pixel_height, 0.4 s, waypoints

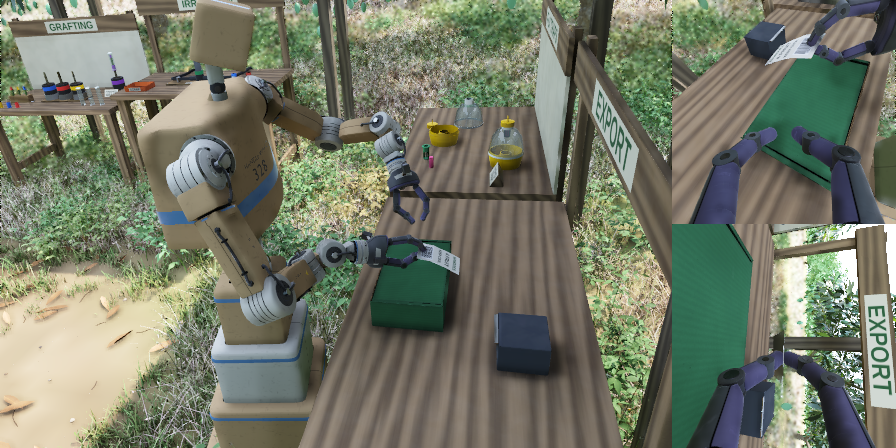R 146 754 1166, 96 20 21, 22 -98 -5, 0, tips 0 -7 146, 0 5 146. L 160 754 1342, 25 68 -69, -96 7 -27, 16, tips 0 17 146, 0 -16 147. Base. Camera 921, -5 49 87, 100 9 0

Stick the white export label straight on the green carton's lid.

R404242163501503502500t500507496i500489494 L428222171504501498501t500499500i500500500 B500500500
